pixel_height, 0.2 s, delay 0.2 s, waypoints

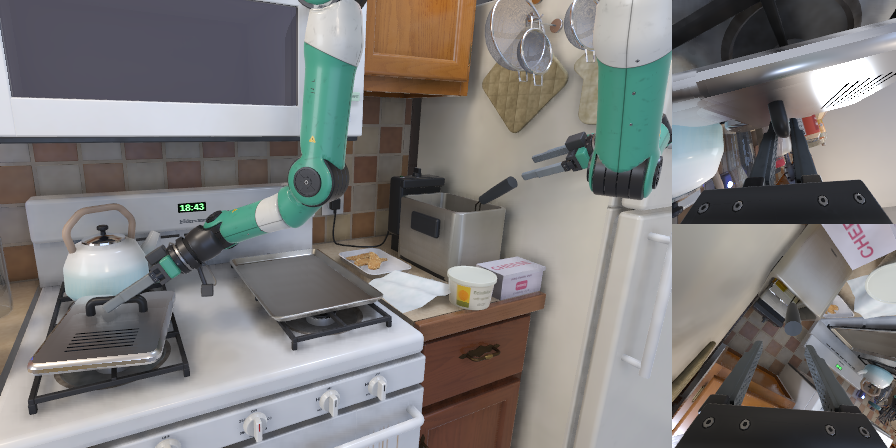R 476 112 1016, -54 37 75, -56 50 -65, 62. L -409 353 727, -80 52 -30, 25 -17 -95, 16. Base. Camera 446, 1 25 97, 100 -2 0

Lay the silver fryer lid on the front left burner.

R532166334 L112314070500499499485 B500500500
